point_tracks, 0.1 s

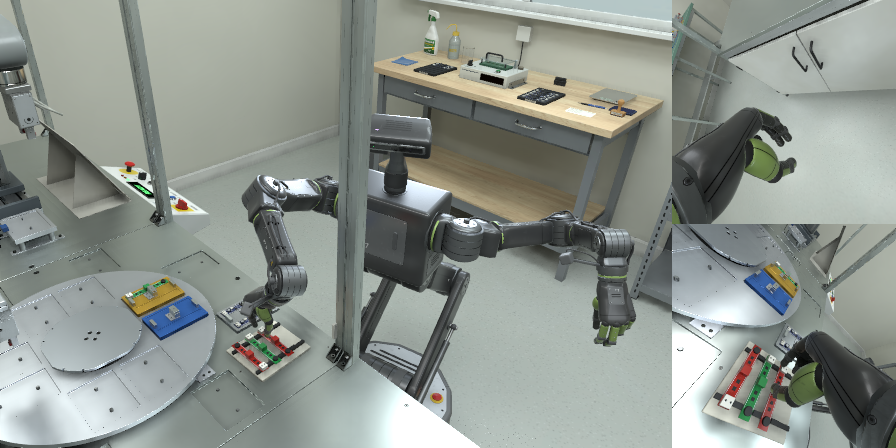R -181 249 1293, 2 83 55, -71 -38 59, 17, tips 15 24 125, 15 70 126, 7 43 74, -10 40 66, -21 39 60. L 628 258 1282, 10 73 68, 6 -69 72, 25, tips 15 -27 124, 24 -67 125, 7 -67 126, -10 -40 66, -21 -39 59. Base. Camera 939, 2 -86 -52
0: (255.0, 288.2, 1.227)
1: (264.7, 330.3, 1.282)
2: (255.0, 322.7, 1.304)
3: (0.015, 0.024, 0.125)
4: (0.015, 0.070, 0.126)
5: (0.007, 0.043, 0.074)
6: (-0.010, 0.040, 0.066)
7: (-0.021, 0.039, 0.060)
10: (610.5, 299.6, 1.200)
11: (595.2, 323.4, 1.298)
12: (600.7, 339.2, 1.266)
13: (0.015, -0.027, 0.124)
14: (0.024, -0.067, 0.125)
15: (0.007, -0.067, 0.126)
16: (-0.010, -0.040, 0.066)
17: (-0.021, -0.039, 0.059)
base: (0.000, 0.000, 0.000)

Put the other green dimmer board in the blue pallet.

0: (257.3, 292.2, 1.228)
1: (266.9, 334.3, 1.283)
2: (257.5, 326.5, 1.305)
4: (0.015, 0.069, 0.125)
5: (0.006, 0.043, 0.074)
6: (-0.010, 0.040, 0.065)
10: (610.4, 299.5, 1.201)
11: (595.2, 323.3, 1.299)
12: (600.7, 339.1, 1.266)
14: (0.024, -0.068, 0.125)
16: (-0.010, -0.040, 0.065)
